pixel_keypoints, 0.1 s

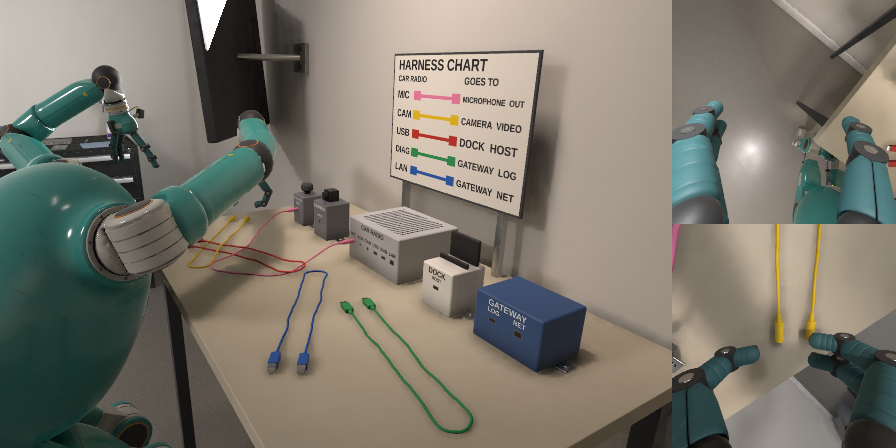R -258 -51 1386, -12 94 31, -99 -14 2, 48, tips 0 -33 129, 12 32 131, -12 32 131. L -578 -183 1402, 12 85 52, 89 15 -44, 126, tips 0 75 145, 12 -74 147, -12 -74 147. Base. Camera 432, 0 -95 -31

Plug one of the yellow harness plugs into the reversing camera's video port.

R412416499419479499400475499t500508500i500492500m500492500 L286345500
